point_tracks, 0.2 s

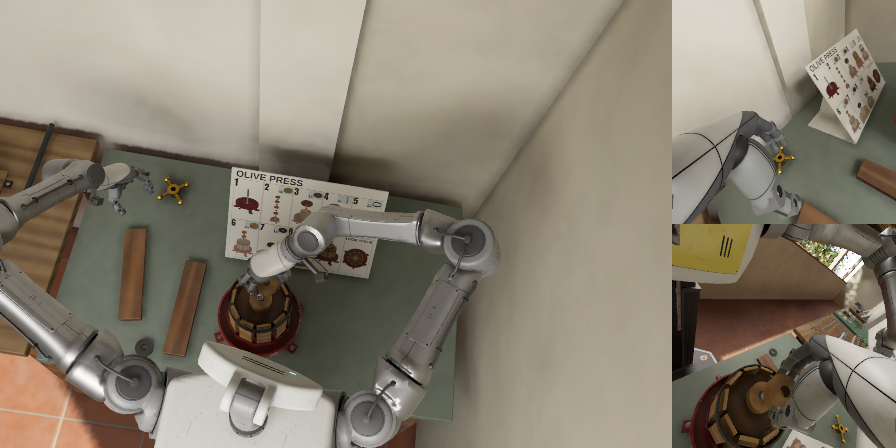R -164 144 1549, -10 42 90, -96 21 -20, 44, tips 14 20 134, 26 79 136, 7 82 135, -11 47 60. L -523 -63 1695, 11 57 82, -60 69 -40, 71, tips 11 -7 134, 26 -95 135, 7 -94 135, -11 -43 71. Base. Camera 1769, 11 -42 -90
0: (266.3, 265.1, 1.441)
1: (279.2, 280.4, 1.555)
2: (252.7, 286.5, 1.542)
3: (0.014, 0.020, 0.134)
4: (0.026, 0.079, 0.136)
5: (0.007, 0.082, 0.135)
6: (-0.011, 0.047, 0.060)
10: (116.5, 169.5, 1.597)
11: (121.5, 210.7, 1.677)
12: (146.8, 187.0, 1.713)
13: (0.011, -0.007, 0.134)
14: (0.026, -0.095, 0.135)
15: (0.007, -0.094, 0.135)
16: (-0.011, -0.043, 0.071)
base: (0.000, 0.000, 0.000)

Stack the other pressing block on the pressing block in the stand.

0: (260.0, 269.2, 1.437)
1: (269.8, 285.0, 1.550)
2: (249.3, 289.6, 1.539)
3: (0.016, 0.044, 0.128)
4: (0.024, 0.066, 0.133)
5: (0.007, 0.069, 0.131)
10: (116.6, 169.5, 1.597)
11: (121.6, 210.8, 1.676)
12: (147.0, 186.9, 1.713)
14: (0.026, -0.094, 0.135)
15: (0.007, -0.095, 0.135)
16: (-0.011, -0.044, 0.071)
